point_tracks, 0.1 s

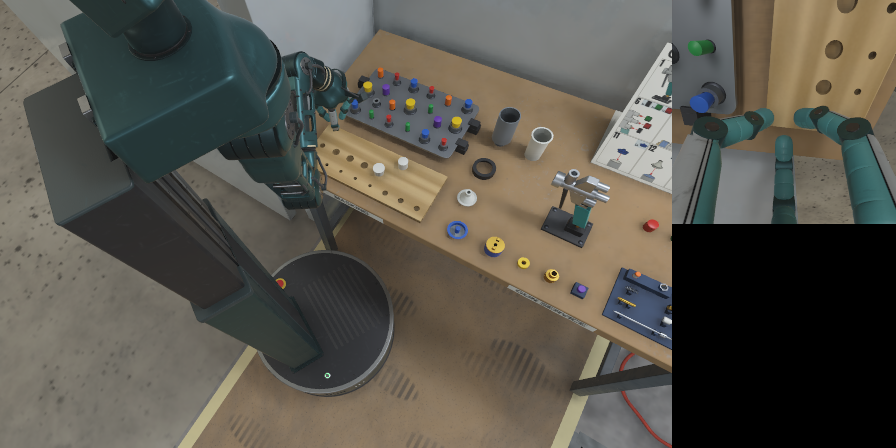R -2 -287 1144, 13 41 90, -82 56 -14, 23, tips 0 -20 153, 17 10 153, -17 10 152. Base. Camera 981, -13 -42 -90
0: (327.9, 87.2, 1.036)
1: (340.7, 114.0, 1.147)
2: (327.7, 122.3, 1.141)
3: (0.000, -0.020, 0.153)
4: (0.017, 0.010, 0.153)
5: (-0.017, 0.010, 0.152)
base: (0.000, 0.000, 0.000)

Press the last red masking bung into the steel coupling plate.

0: (311.8, 100.6, 1.027)
1: (326.2, 126.7, 1.138)
2: (313.3, 135.0, 1.132)
